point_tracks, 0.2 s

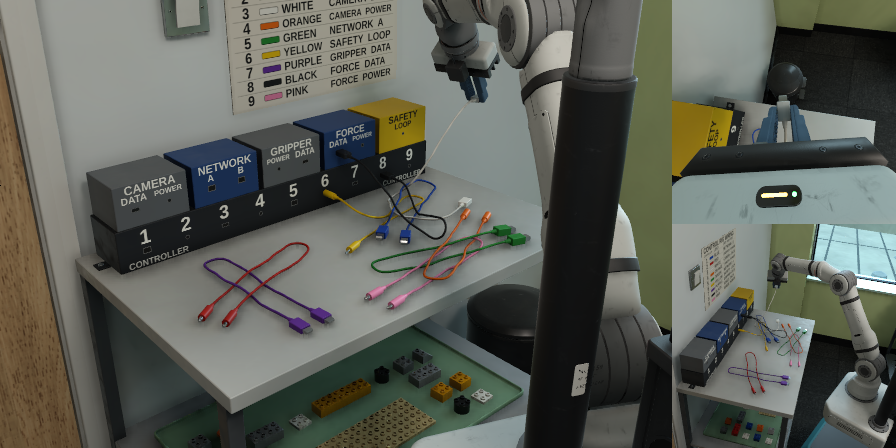R 270 -250 1433, 36 57 74, 79 23 -56, 17. Camera 574, -2 -91 -42
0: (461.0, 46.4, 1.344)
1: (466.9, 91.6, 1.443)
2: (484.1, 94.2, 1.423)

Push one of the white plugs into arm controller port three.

0: (463.5, 17.1, 1.312)
1: (470.5, 65.7, 1.409)
2: (480.4, 66.8, 1.399)
